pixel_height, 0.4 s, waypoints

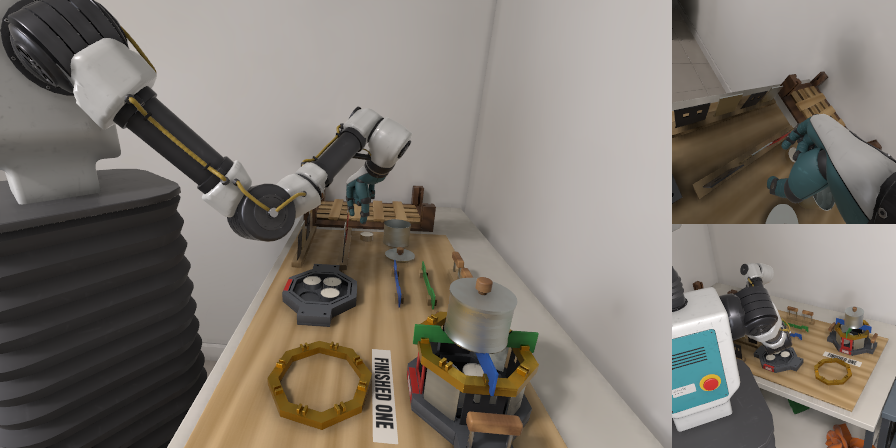R 58 272 807, -1 100 0, -41 0 91, 28, tips 15 17 125, 15 76 125, 6 43 74, -10 40 66, -22 39 59. Base. Camera 391, 0 35 94, 100 -1 0

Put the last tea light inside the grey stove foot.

R365208106500516499499t500500500i500501500m499500500r500500500l500500500 B500500500
